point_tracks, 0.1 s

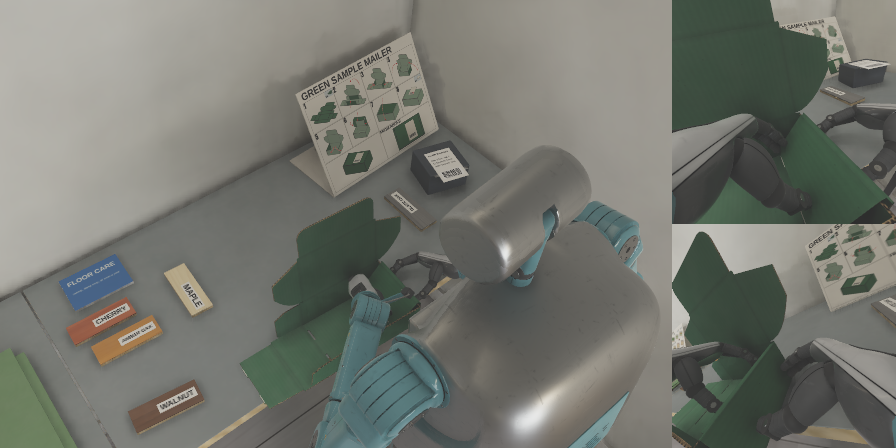R 161 148 1624, -74 66 -14, -61 -57 55, 72, tips 15 3 124, 21 90 126, 5 90 125. L 94 172 1587, 39 35 85, 57 63 -52, 72, tips 15 -3 124, 21 -90 125, 4 -90 125. Base. Camera 2181, 1 -66 -75
0: (439.4, 251.8, 1.640)
1: (416.2, 297.7, 1.599)
2: (390.3, 273.6, 1.649)
3: (0.015, 0.003, 0.124)
4: (0.021, 0.090, 0.126)
5: (0.005, 0.090, 0.125)
10: (356.7, 283.2, 1.485)
11: (387.7, 311.2, 1.563)
12: (363.6, 283.8, 1.611)
13: (0.015, -0.003, 0.124)
14: (0.021, -0.090, 0.125)
15: (0.004, -0.090, 0.125)
base: (0.000, 0.000, 0.000)

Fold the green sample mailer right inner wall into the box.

0: (441.7, 258.3, 1.635)
1: (413.3, 302.5, 1.603)
2: (390.5, 274.7, 1.650)
3: (0.014, 0.003, 0.124)
4: (0.021, 0.090, 0.125)
10: (358.0, 283.5, 1.490)
11: (388.8, 311.6, 1.568)
12: (364.8, 284.1, 1.617)
13: (0.015, -0.003, 0.125)
15: (0.004, -0.091, 0.125)
